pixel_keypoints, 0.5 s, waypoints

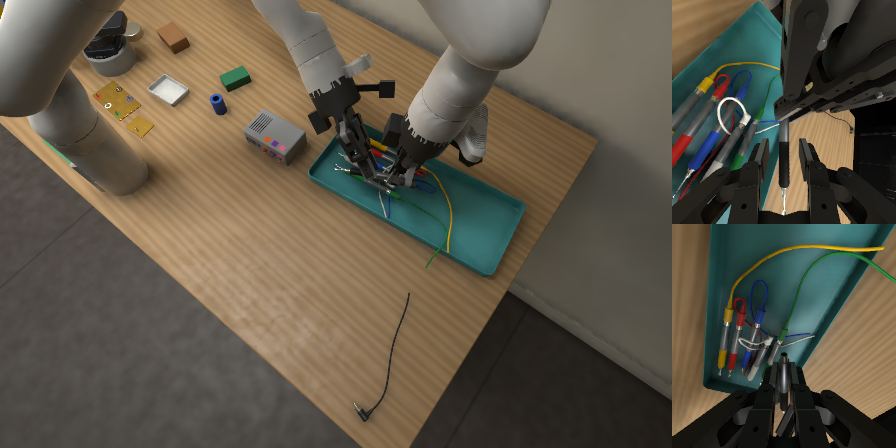R 106 -90 640, -18 36 92, -20 90 -39, 11. L 55 -108 656, 45 82 35, -17 46 -87, 34. Camera 654, -2 -40 -92

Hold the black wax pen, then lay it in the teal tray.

R588360500561414497559428503 L500312500529410523530404478
